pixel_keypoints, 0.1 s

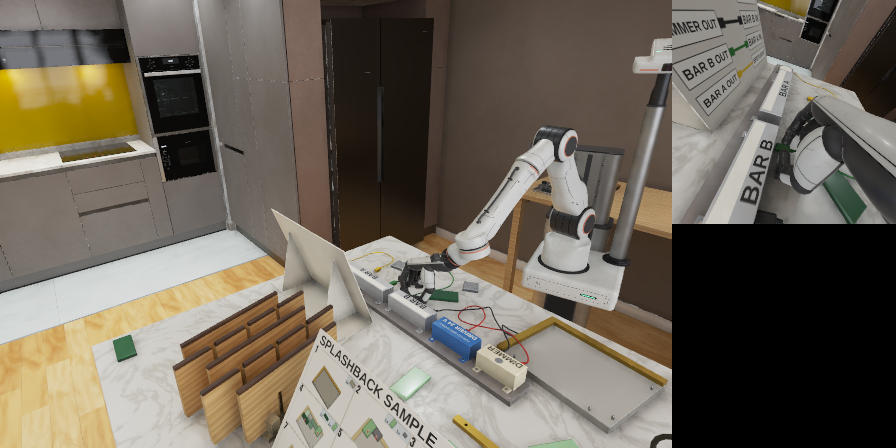R 240 246 1335, -26 93 26, -48 -36 80, 0, tips 22 51 154, 26 81 156, 9 64 89, -14 62 80, -31 59 72. Base. Camera 795, -4 -92 -40

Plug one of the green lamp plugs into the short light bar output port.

R583563497573615497570610497t506521490i505480488m500500500r500500499l500500500 B500500500
